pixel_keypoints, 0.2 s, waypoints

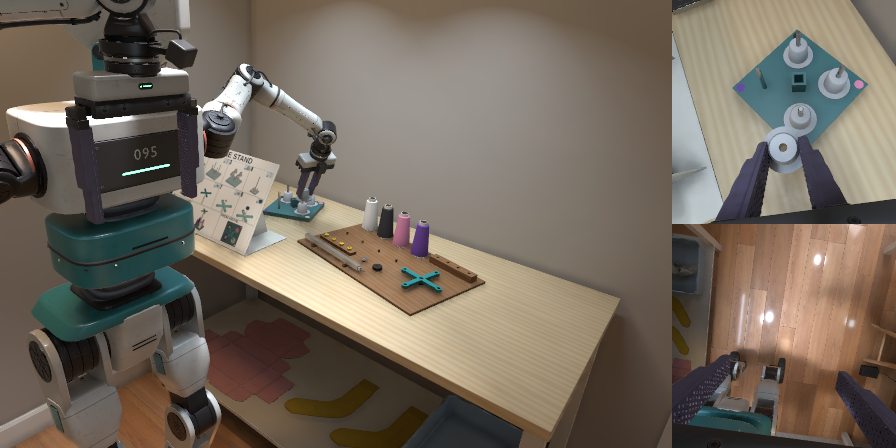R -256 -33 661, -6 92 39, -62 27 -74, 128. L -110 -113 1737, -31 69 66, 80 -18 57, 35. Base. Camera 701, 6 -92 -39

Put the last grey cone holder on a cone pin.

R302328500 L469403524462440519453444519
